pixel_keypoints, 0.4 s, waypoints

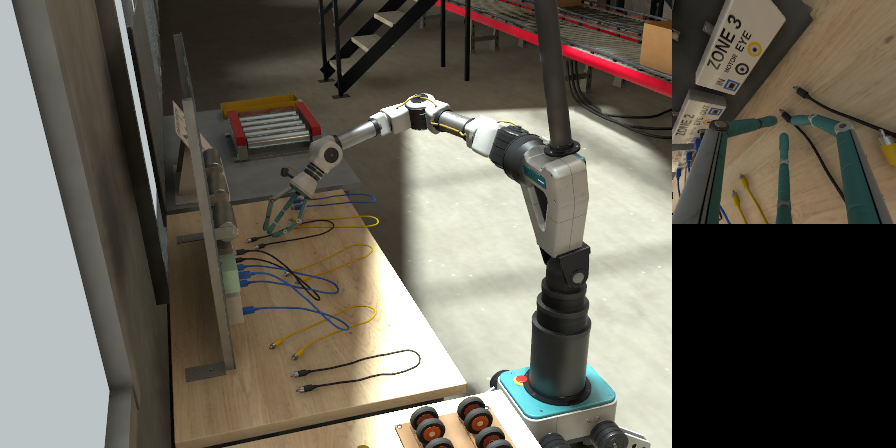R -198 20 2176, -59 80 -5, 61 49 62, 24, tips 0 -19 199, 16 10 200, -16 9 200. Base. Camera 986, -7 -90 -43

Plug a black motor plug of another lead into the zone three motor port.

R449478498420520498430530498t500500500i500500500m500500500 B500500500
